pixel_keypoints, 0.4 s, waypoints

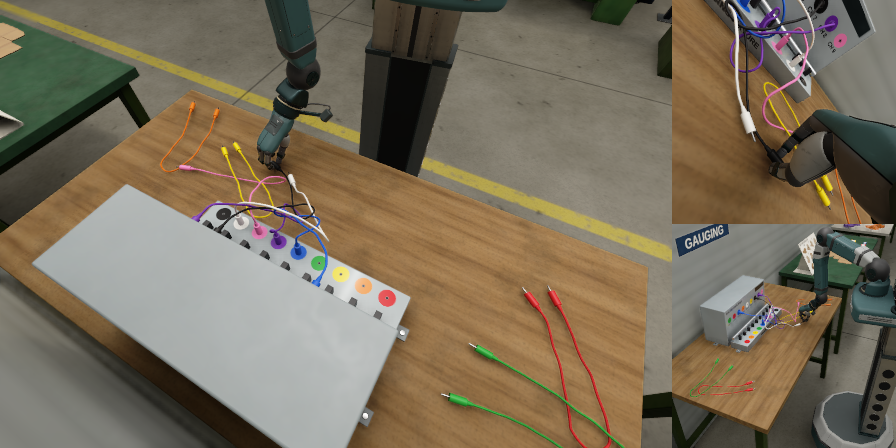R -159 -159 840, -12 46 88, -65 63 -42, 3, tips 15 34 124, 16 60 126, 6 44 71. Camera 1447, -1 -55 -83

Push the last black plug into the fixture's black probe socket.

R449362512443402508439407510t500502500i500496500m500500500
